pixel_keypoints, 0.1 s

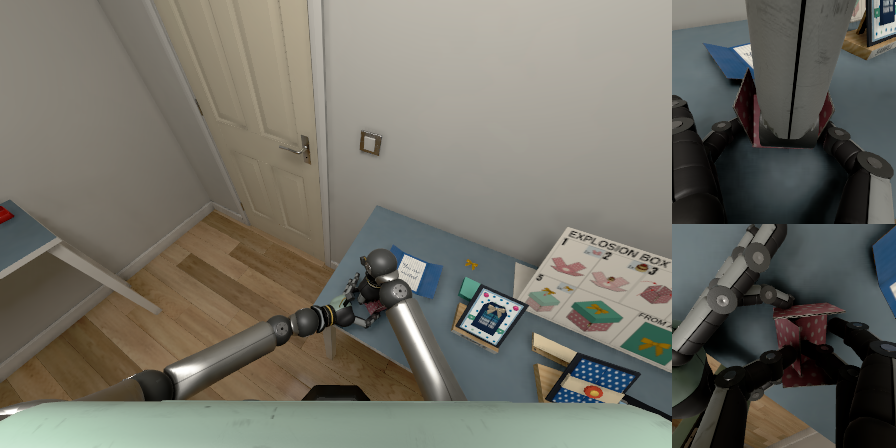R 112 247 764, 0 64 77, 92 -30 25, 1, tips 0 4 137, 23 52 147, 0 23 148, -23 51 147. L 110 264 784, 84 -5 54, 40 73 -56, 71, tips 0 44 145, 23 -97 134, 0 -44 146, -23 -102 130. Base. Head 0 50. Camera 797, 0 -64 -77

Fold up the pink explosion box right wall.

R538588500531613502535611498t500500500i500500501m500496499r500500501 L502630501537634504526600497t500497500i500497497m500500500r500500500 B500500500
